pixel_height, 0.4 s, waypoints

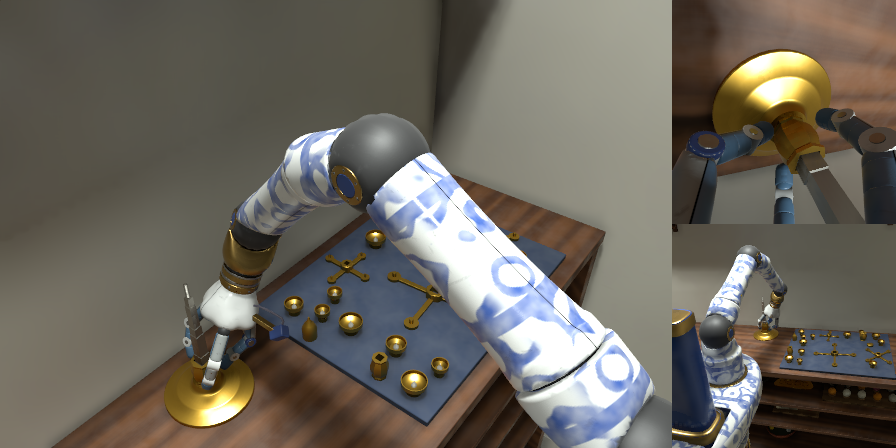R -213 745 644, -35 91 -21, -80 -41 -44, 50, tips 0 -19 147, 36 20 150, -34 20 149. Base. Camera 802, -2 60 80, 100 3 0

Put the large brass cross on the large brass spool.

R213360058500500500498t500488500i492496497m507496498 B500500500
